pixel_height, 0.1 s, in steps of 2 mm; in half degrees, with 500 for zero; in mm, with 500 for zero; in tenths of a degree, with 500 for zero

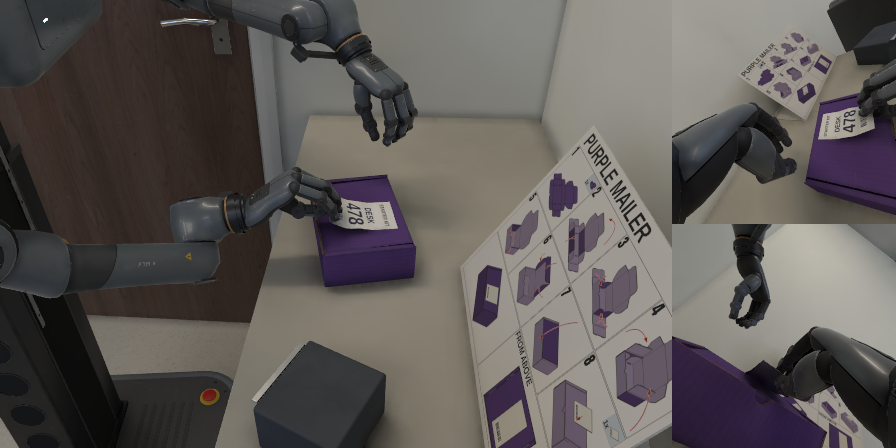R -18 519 757, 89 45 5, 45 -89 2, 0, tips 17 40 123, 24 52 124, 6 53 124, -13 48 121. L 70 456 884, 12 98 -13, -69 18 70, 18, tips 17 -29 124, 25 -64 125, 6 -64 125, -14 -65 121. Base. Camera 1394, -1 59 81, 100 2 0

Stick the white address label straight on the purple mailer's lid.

R331205438500500500500t501508497i500496499m500497498r500501500 L381133469500500500499t500500500i500500500m500500500r500500500
